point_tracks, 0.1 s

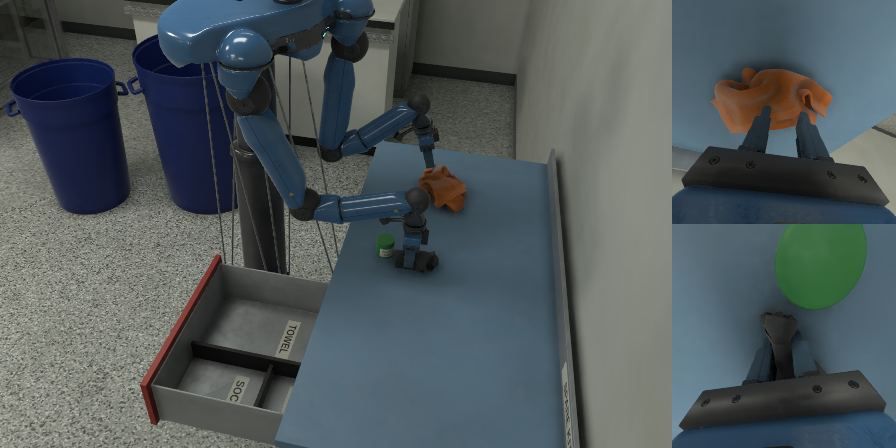R 222 109 1858, -2 78 62, 16 -61 78, 25. L 320 -219 2113, 24 74 62, -3 -64 77, 37. Base. Camera 1458, 2 -78 -63
0: (412.4, 228.2, 1.783)
1: (407.8, 263.9, 1.840)
2: (408.9, 254.3, 1.875)
10: (422.8, 130.4, 2.038)
11: (426.8, 155.0, 2.135)
12: (429.1, 164.3, 2.091)
base: (0.000, 0.000, 0.000)

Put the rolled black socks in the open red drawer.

0: (411.8, 229.8, 1.786)
1: (407.5, 264.1, 1.847)
2: (408.3, 256.6, 1.874)
10: (423.1, 130.5, 2.038)
11: (427.0, 155.2, 2.135)
12: (429.4, 164.4, 2.091)
base: (0.000, 0.000, -0.001)
